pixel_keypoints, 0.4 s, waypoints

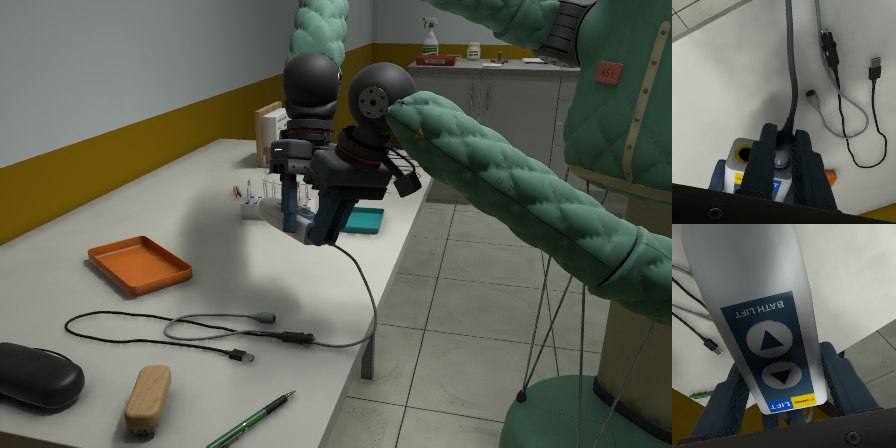R -42 1 882, -3 100 5, 76 -1 65, 55. L -16 16 833, -36 83 42, -75 1 -66, 14. Camera 444, 0 -93 -36

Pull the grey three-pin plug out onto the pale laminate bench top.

R473377500454498504487498496 L526407487488520493499520483
